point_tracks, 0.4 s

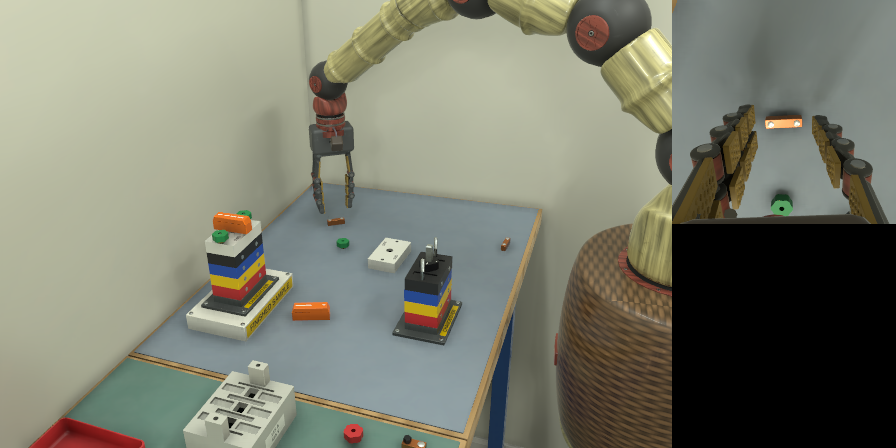R -3 -54 1548, 4 89 45, 98 -13 16, 52. Camera 705, -5 -89 -45
0: (331.1, 149.7, 1.494)
1: (318.0, 201.1, 1.542)
2: (349.0, 197.2, 1.554)

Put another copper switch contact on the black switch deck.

0: (330.7, 160.9, 1.505)
1: (321.7, 211.2, 1.554)
2: (345.2, 208.1, 1.563)
